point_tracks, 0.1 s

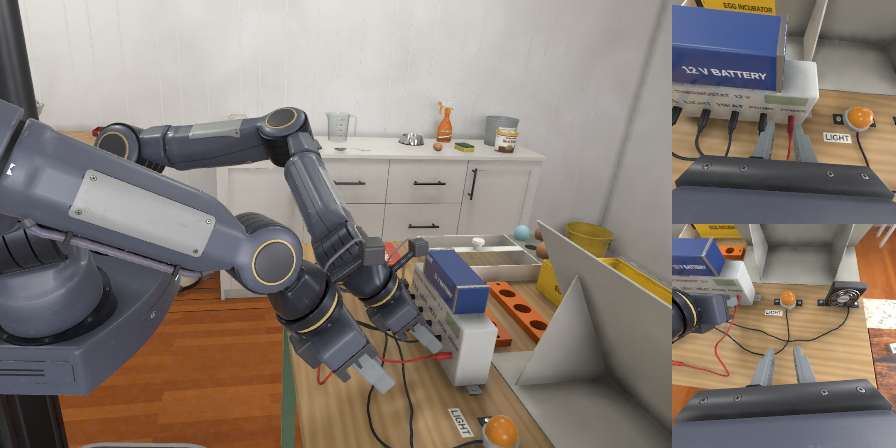R 48 177 563, 55 67 50, 34 37 -87, 26. L 154 189 774, 64 66 39, 17 37 -91, 26. Base. Camera 524, 6 -93 -37
0: (318.3, 312.6, 0.503)
1: (367.3, 358.5, 0.583)
2: (383.3, 383.2, 0.543)
10: (385.2, 293.5, 0.727)
11: (433.8, 346.0, 0.753)
12: (424.0, 329.5, 0.794)
base: (0.000, 0.000, 0.000)

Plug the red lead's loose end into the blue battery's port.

0: (314.1, 301.8, 0.529)
1: (354.9, 342.8, 0.617)
2: (374.0, 363.8, 0.580)
10: (367.1, 269.0, 0.747)
11: (414.6, 321.2, 0.773)
12: (406.1, 306.2, 0.815)
